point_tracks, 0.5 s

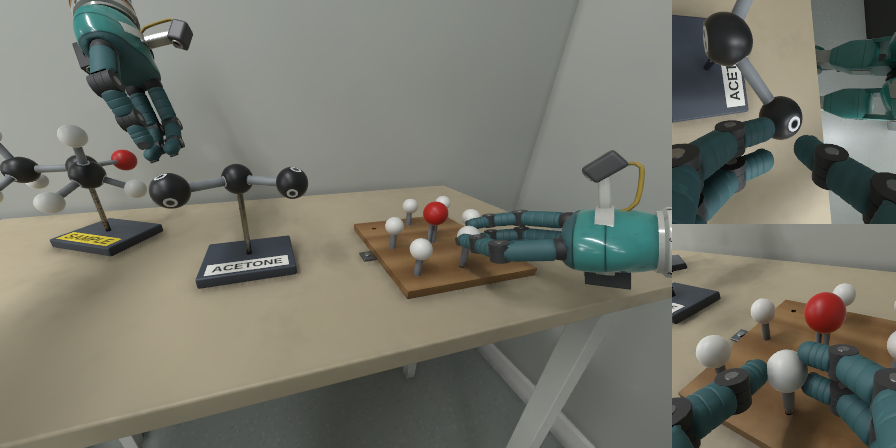R 181 16 329, -66 0 75, 72 -28 64, 19, tips 0 -18 145, 12 17 146, -12 18 146. L -208 -93 284, 37 93 -6, 6 -9 -99, 12, tips 0 15 145, 12 -14 147, -12 -14 146. Base. Head 2 24. Camera 1031, 0 -91 -40
0: (610.5, 239.5, 0.239)
1: (468.5, 240.0, 0.317)
2: (479.4, 230.6, 0.341)
3: (0.000, -0.018, 0.145)
4: (0.012, 0.017, 0.146)
5: (-0.012, 0.018, 0.146)
10: (116.6, 45.8, 0.291)
11: (140.5, 134.2, 0.268)
12: (159.5, 146.0, 0.300)
13: (0.000, 0.015, 0.145)
14: (0.012, -0.014, 0.147)
15: (-0.012, -0.014, 0.146)
base: (0.000, 0.000, 0.000)
head: (0.036, 0.416)

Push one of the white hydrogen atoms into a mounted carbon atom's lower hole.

0: (627.0, 188.0, 0.214)
1: (471.0, 203.5, 0.296)
2: (478.5, 203.4, 0.312)
3: (0.000, -0.004, 0.139)
4: (0.012, 0.008, 0.143)
5: (-0.012, 0.005, 0.142)
10: (116.5, 45.6, 0.291)
11: (140.4, 134.0, 0.268)
12: (159.5, 145.9, 0.300)
14: (0.012, -0.014, 0.146)
